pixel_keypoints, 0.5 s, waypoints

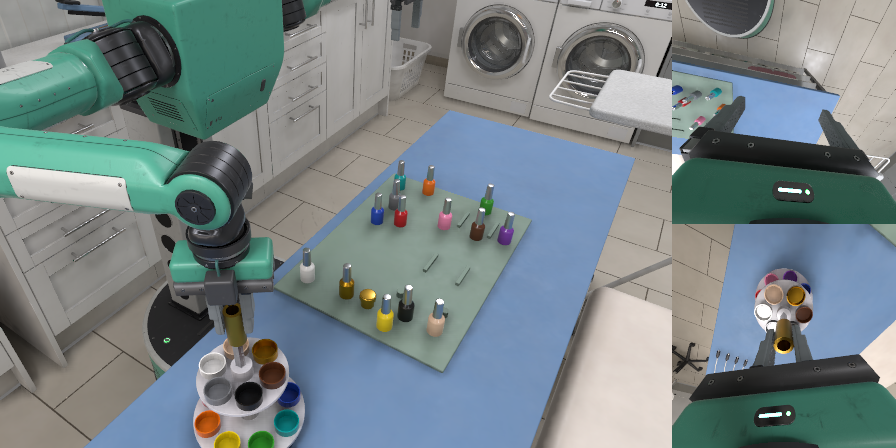R -129 125 654, 0 79 61, 100 -4 5, 24. L 179 -498 1316, 0 79 61, 52 -52 68, 110. Base. Camera 721, 1 -79 -61

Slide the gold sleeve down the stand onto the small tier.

R388555518392658517407657515 L572138500579198500557219500 B500500500
